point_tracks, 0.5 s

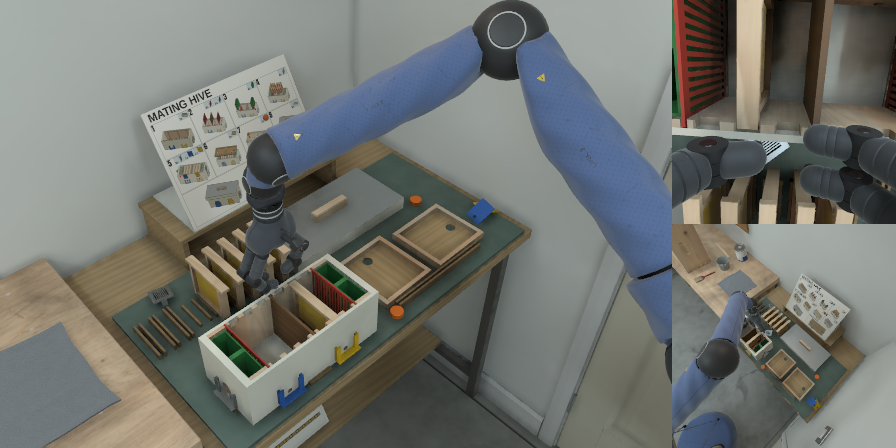R -123 112 1397, 4 74 67, -73 48 -49, 23, tips 0 -23 158, 15 22 160, -15 22 160. Base. Camera 1189, -1 -75 -66
0: (270.7, 234.6, 1.317)
1: (284.4, 271.2, 1.408)
2: (268.6, 281.7, 1.387)
3: (0.000, -0.023, 0.158)
4: (0.015, 0.022, 0.160)
5: (-0.015, 0.022, 0.160)
base: (0.000, 0.000, 0.000)

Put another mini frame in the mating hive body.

0: (229.4, 226.9, 1.353)
1: (244.8, 263.1, 1.444)
2: (228.8, 273.1, 1.422)
